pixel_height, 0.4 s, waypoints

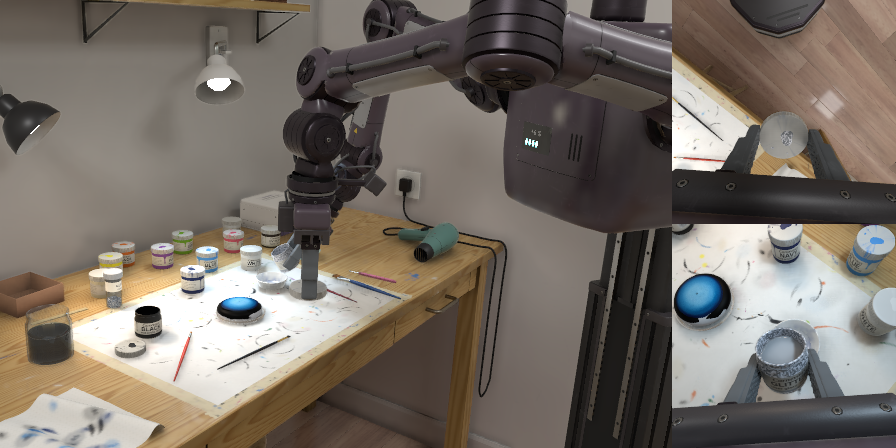R -86 507 1430, -55 82 -14, -25 0 97, 46. L -23 352 901, 0 100 0, 6 0 -100, 51. Camera 576, 1 28 96, 100 -5 0

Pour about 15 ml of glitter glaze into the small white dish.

R287257066502500493490 L308281224500500500491
